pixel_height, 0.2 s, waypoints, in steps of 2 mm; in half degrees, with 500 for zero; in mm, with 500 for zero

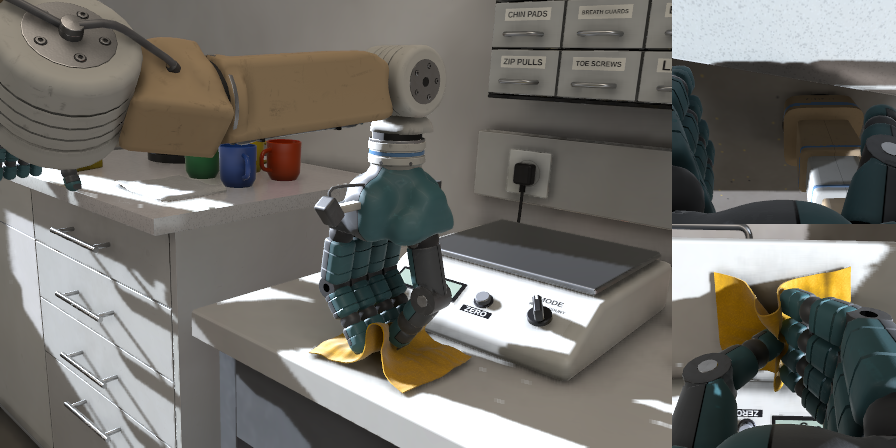R 71 281 670, 2 100 0, -72 2 69, 0, tips 0 -14 180, 43 7 184, 14 7 184, -14 7 184, -43 7 183. L -575 229 1252, 0 100 0, 84 0 -55, 156, tips 0 97 180, 43 -93 183, 14 -93 183, -14 -93 183, -43 -93 183. Camera 1172, 1 24 97, 100 -3 0

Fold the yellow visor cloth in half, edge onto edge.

R403291466500501501500t500520490i500492496m500492496r500492496l500492496 L041172471500500500500
